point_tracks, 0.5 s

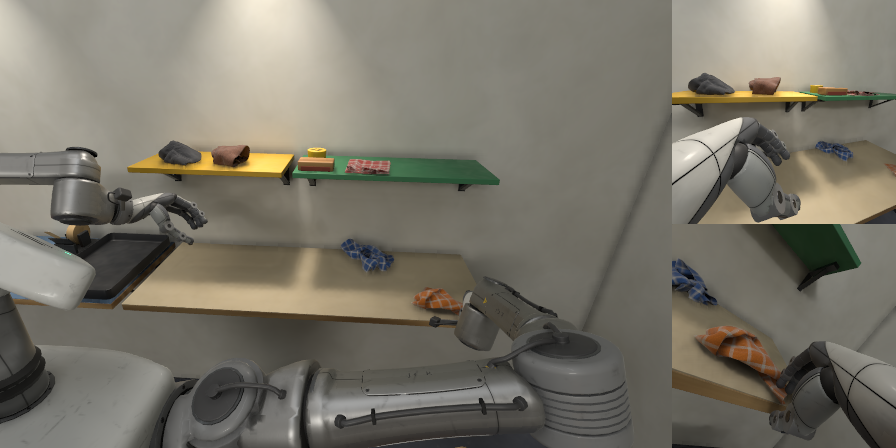R 354 256 919, 19 63 75, 39 -75 53, 32, tips 15 27 134, 25 74 135, 6 75 135, -11 76 132. L -337 13 816, 64 62 45, -7 63 -78, 50, tips 13 -18 134, 25 -83 136, 6 -84 135, -11 -84 132. Base. Camera 622, 2 -91 -42
0: (472.2, 297.7, 0.828)
1: (465.3, 327.4, 0.905)
2: (468.8, 310.0, 0.933)
3: (0.015, 0.027, 0.134)
4: (0.025, 0.074, 0.135)
5: (0.006, 0.075, 0.135)
6: (-0.011, 0.076, 0.132)
10: (148.8, 195.2, 0.762)
11: (187.5, 238.1, 0.789)
12: (198.9, 219.4, 0.843)
13: (0.013, -0.018, 0.134)
14: (0.025, -0.083, 0.136)
15: (0.006, -0.084, 0.135)
16: (-0.011, -0.084, 0.132)
base: (0.000, 0.000, 0.000)

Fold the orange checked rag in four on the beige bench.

0: (472.2, 298.0, 0.830)
1: (465.4, 327.5, 0.907)
2: (468.8, 310.1, 0.935)
3: (0.014, 0.026, 0.134)
6: (-0.011, 0.075, 0.131)
13: (0.013, -0.018, 0.135)
